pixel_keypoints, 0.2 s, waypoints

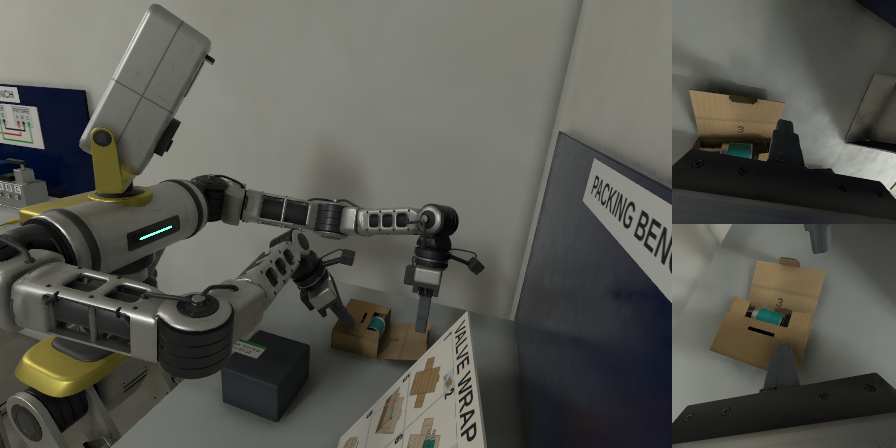R 25 203 823, 55 75 37, 17 34 -93, 0. L 167 199 766, -14 99 7, -29 3 -96, 0. Base. Camera 1382, 5 -94 -33

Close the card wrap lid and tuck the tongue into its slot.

R480586502510642502512650502 L606572522596662522596657521 B500500500
